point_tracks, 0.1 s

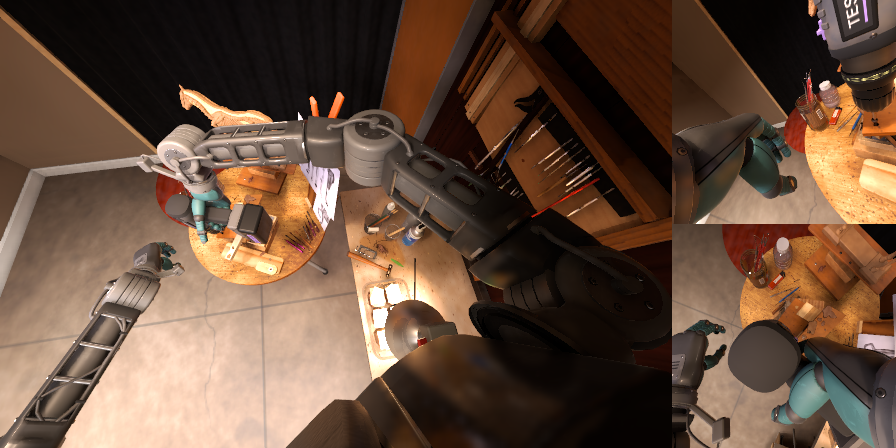R -322 26 569, -11 98 18, 0 -19 98, 47, tips 10 18 125, 26 121 117, 5 39 90, -10 35 95. L -496 106 682, -7 25 97, 61 78 -16, 29, tips 15 -25 124, 23 -69 125, 6 -69 125, -10 -41 66. Base. Camera 837, 0 -36 -93
0: (208.4, 185.8, 0.547)
1: (200.5, 236.6, 0.536)
2: (215.3, 230.5, 0.602)
3: (0.010, 0.018, 0.125)
4: (0.026, 0.121, 0.117)
5: (0.005, 0.039, 0.090)
6: (-0.010, 0.035, 0.095)
10: (142.4, 253.1, 0.566)
11: (176.3, 264.3, 0.679)
12: (168.3, 251.5, 0.686)
13: (0.015, -0.025, 0.124)
14: (0.023, -0.069, 0.125)
15: (0.006, -0.069, 0.125)
16: (-0.010, -0.041, 0.066)
base: (0.000, 0.000, 0.000)

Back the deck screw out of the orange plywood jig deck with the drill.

0: (207.4, 185.2, 0.545)
1: (201.8, 235.5, 0.541)
2: (213.8, 230.8, 0.593)
3: (0.012, 0.036, 0.124)
4: (0.028, 0.122, 0.116)
5: (0.006, 0.033, 0.079)
6: (-0.009, 0.026, 0.084)
10: (142.4, 253.1, 0.567)
11: (176.2, 264.3, 0.679)
12: (168.3, 251.5, 0.686)
14: (0.023, -0.068, 0.125)
15: (0.006, -0.068, 0.125)
